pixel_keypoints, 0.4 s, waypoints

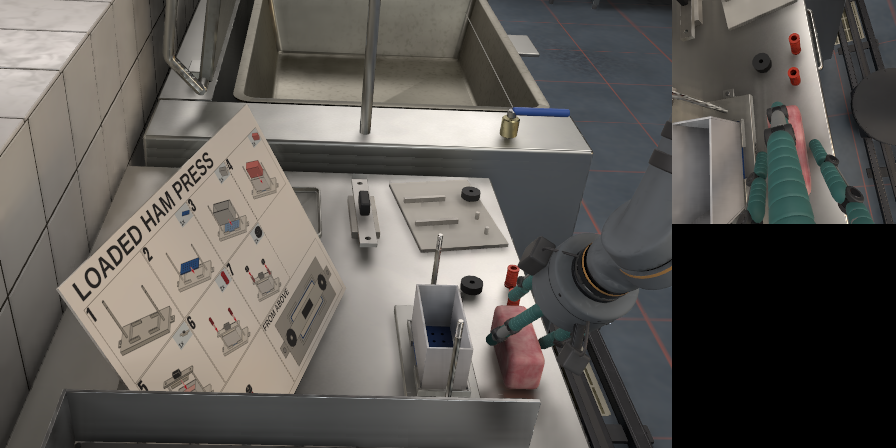R 240 131 1022, -22 38 90, 85 -38 37, 68. Base. Camera 706, 5 -84 -54

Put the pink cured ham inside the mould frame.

R704564513653661501706620499 B500500500
